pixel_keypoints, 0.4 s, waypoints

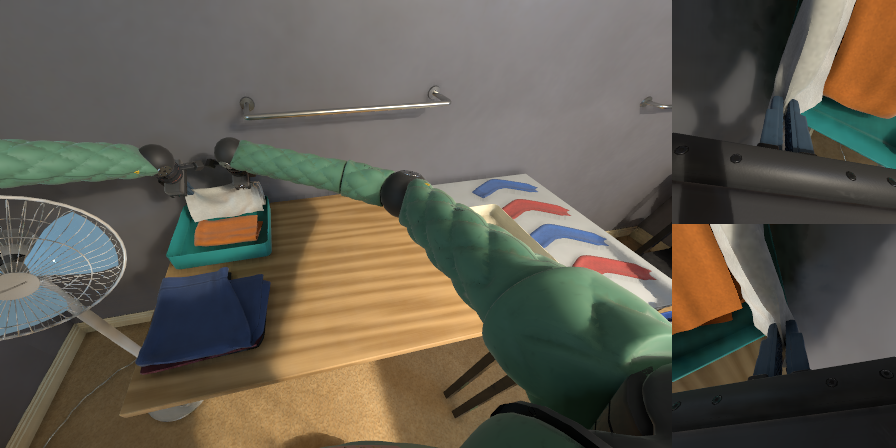R -325 -148 924, -11 27 96, -17 -95 25, 6. L -520 -119 895, -11 27 96, 17 95 -25, 5. Base. Camera 1493, 1 -72 -69

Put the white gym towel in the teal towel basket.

R405420521413445521412439518 L340431522356453522356448518 B500500500
